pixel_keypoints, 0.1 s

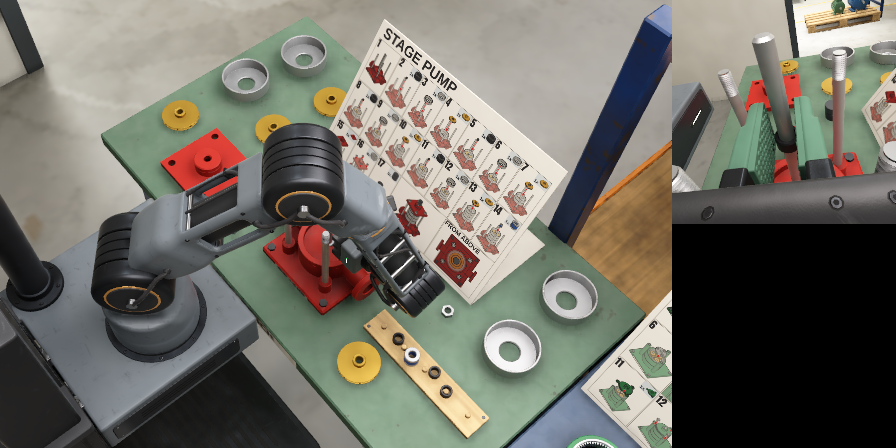R -3 -26 1295, -65 -65 40, 76 -54 35, 18. Base. Camera 1254, 2 -53 -85

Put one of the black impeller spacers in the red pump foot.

R546567528489503528505487527 B500500500
